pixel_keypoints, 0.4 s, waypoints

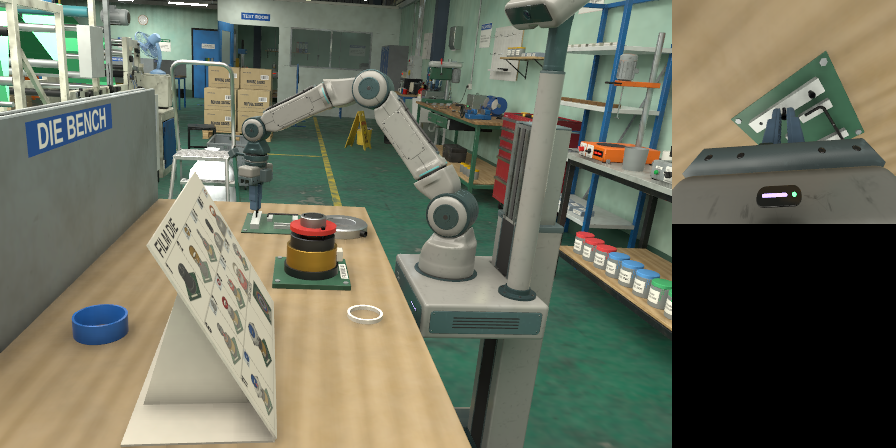R -237 -55 1628, -6 96 28, 45 -23 86, 8. Base. Camera 471, 6 -96 -28

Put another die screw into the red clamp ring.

R423388465420451468424449464 B500500500
